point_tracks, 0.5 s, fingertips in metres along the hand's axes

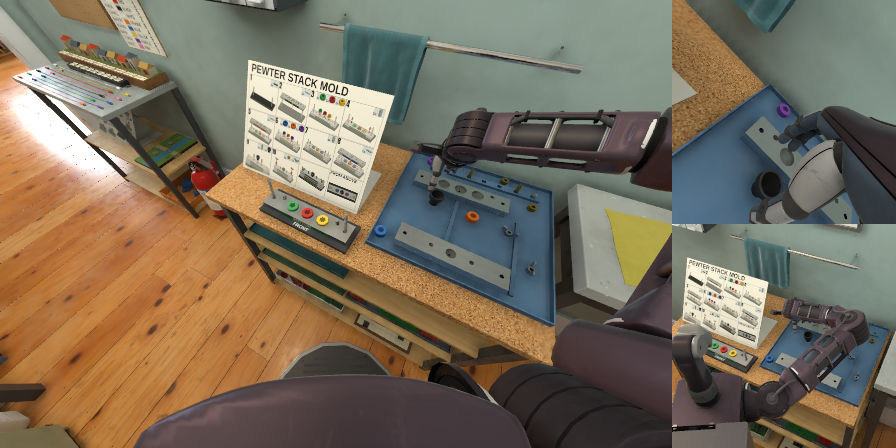R 244 -118 560, 0 57 82, 38 -76 53, 64, tips 13 1 105, 20 77 106, 5 78 105, -8 34 56, -18 33 50. Base. Camera 510, 0 -57 -82
0: (453.6, 132.3, 0.461)
1: (430.2, 187.0, 0.538)
2: (435.1, 165.1, 0.582)
3 thumb: (0.013, 0.001, 0.105)
4 index: (0.020, 0.077, 0.106)
5 middle: (0.005, 0.078, 0.105)
6 ring: (-0.008, 0.034, 0.056)
7 little: (-0.018, 0.033, 0.050)
base: (0.000, 0.000, 0.000)

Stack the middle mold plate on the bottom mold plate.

0: (485.4, 140.6, 0.520)
1: (458.8, 188.5, 0.597)
2: (464.2, 169.3, 0.639)
4 index: (0.020, 0.078, 0.106)
